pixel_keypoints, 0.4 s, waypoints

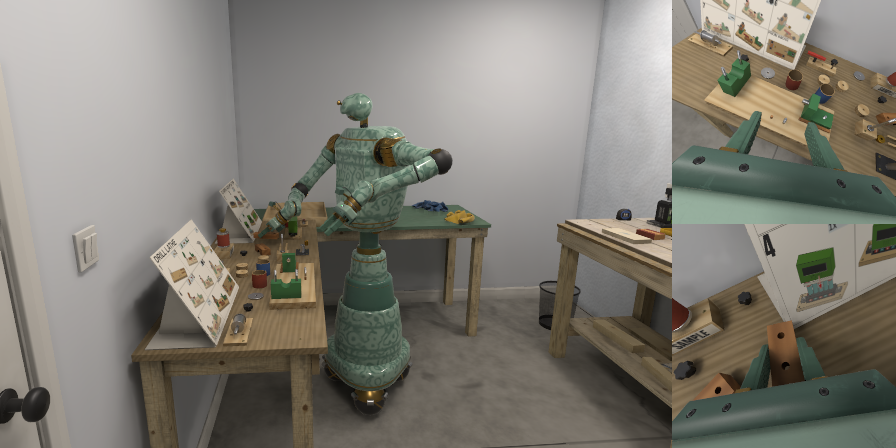R -359 48 2136, -74 58 33, 23 -24 94, 35. L -38 23 1616, -73 68 -5, -29 -23 93, 61. Base. Camera 619, -1 -97 -24

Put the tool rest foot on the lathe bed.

R442457486423480489426478483 L512475500 B500500500
